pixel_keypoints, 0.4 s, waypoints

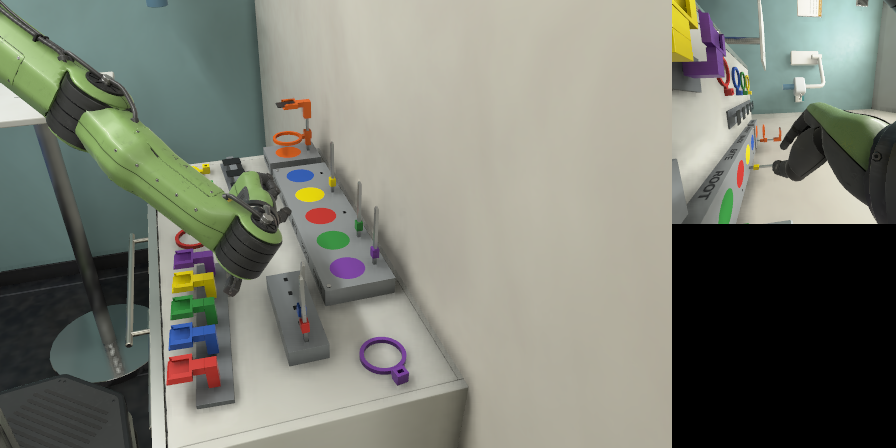R -97 -33 923, 47 -1 88, -66 -67 35, 10, tips 15 29 124, 16 65 126, 6 43 74, -10 41 66. Base. Camera 602, 0 -84 -54

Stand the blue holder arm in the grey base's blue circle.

R395467498446478499437463497t500500500i500499500m500500500r500500500 B500500410
